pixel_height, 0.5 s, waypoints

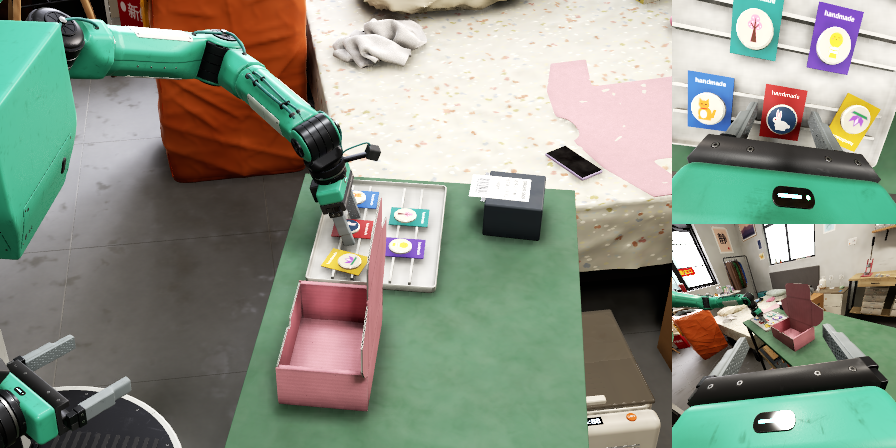R -338 994 1044, 68 7 73, 73 -1 -69, 110. L 3 1270 1715, 30 95 -4, -15 1 -99, 76. Base. Camera 1290, -1 59 80, 100 2 0

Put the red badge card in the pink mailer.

R092365297500500500500 L350224022500500500476 B500500500
